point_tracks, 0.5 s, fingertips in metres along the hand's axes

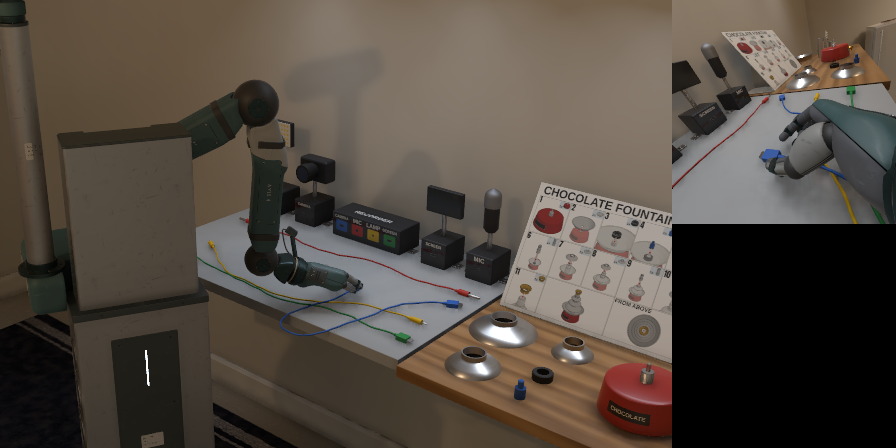R 33 141 2140, 50 25 83, 81 21 -55, 19, tips 15 23 124, 15 71 126, 6 43 74. Base. Camera 946, 1 -93 -37
0: (322.9, 272.1, 2.041)
1: (342.1, 280.5, 2.151)
2: (355.7, 284.7, 2.129)
3 thumb: (0.015, 0.023, 0.124)
4 index: (0.015, 0.071, 0.126)
5 middle: (0.006, 0.043, 0.074)
base: (0.000, 0.000, 0.000)

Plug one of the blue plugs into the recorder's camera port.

0: (326.9, 276.7, 2.056)
1: (345.0, 284.5, 2.168)
2: (358.9, 288.6, 2.146)
3 thumb: (0.016, 0.023, 0.124)
